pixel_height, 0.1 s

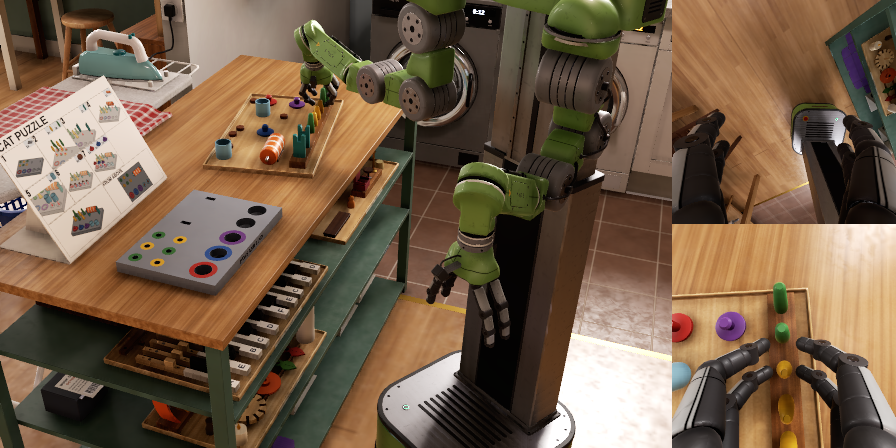R -39 948 2242, 10 88 46, 98 0 -20, 28, tips 18 -22 146, 18 21 147, -18 21 147, -18 -21 147. L 237 888 1131, 0 100 0, -59 0 81, 126, tips 18 74 147, 18 -74 147, -18 -74 147, -18 74 147. Base. Camera 1016, 0 53 85, 100 -1 0

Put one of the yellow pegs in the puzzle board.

R320099060500500500492t500504500i500495500m500495500r500505500 L466313127500500500500 B500500500
